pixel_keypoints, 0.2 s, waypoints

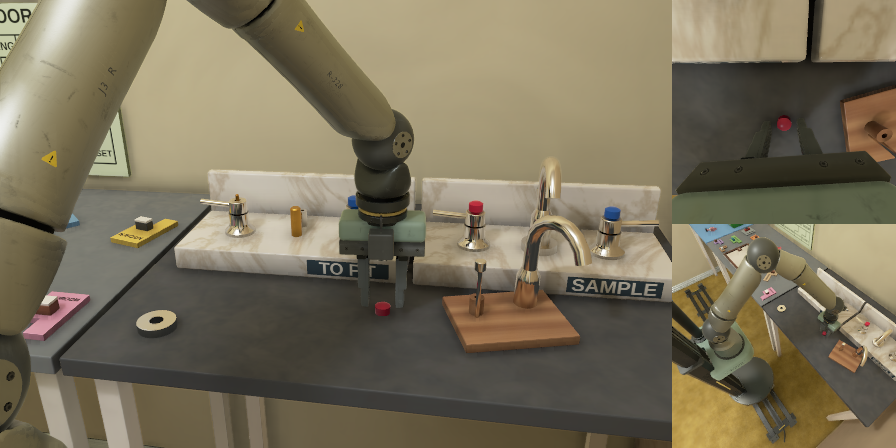R 64 100 872, 3 92 39, 99 2 -12, 36. Base. Camera 460, -3 -92 -39

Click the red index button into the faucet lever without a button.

R545498505525615505565617505 B500500500
